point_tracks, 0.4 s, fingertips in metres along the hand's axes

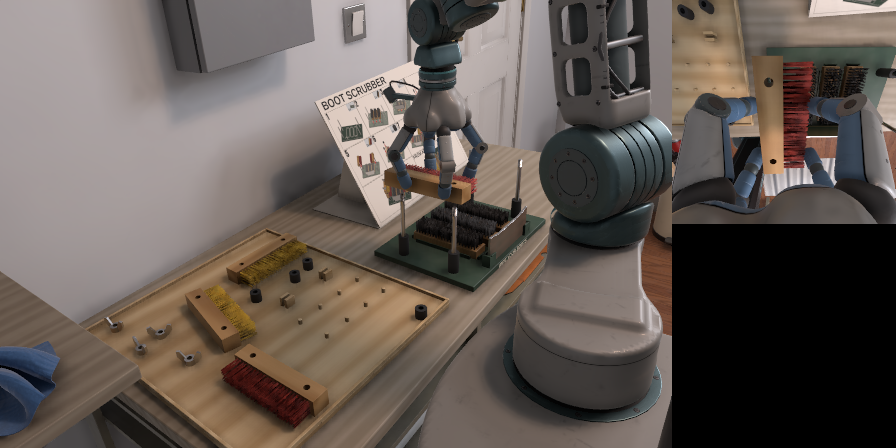R 177 -83 969, 8 88 47, 100 -10 1, 88, tips 0 -54 157, 53 0 157, 0 53 157, -53 0 157. Base. Camera 584, -8 -88 -47
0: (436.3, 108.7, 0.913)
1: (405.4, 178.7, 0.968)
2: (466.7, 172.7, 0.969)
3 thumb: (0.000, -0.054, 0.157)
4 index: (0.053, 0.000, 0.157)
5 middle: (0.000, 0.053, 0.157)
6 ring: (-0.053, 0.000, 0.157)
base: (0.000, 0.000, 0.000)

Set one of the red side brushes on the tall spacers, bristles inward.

0: (436.4, 114.1, 0.917)
1: (409.6, 183.1, 0.972)
2: (462.4, 177.8, 0.974)
3 thumb: (0.000, -0.040, 0.155)
4 index: (0.030, 0.000, 0.153)
5 middle: (0.000, 0.031, 0.153)
6 ring: (-0.032, 0.000, 0.152)
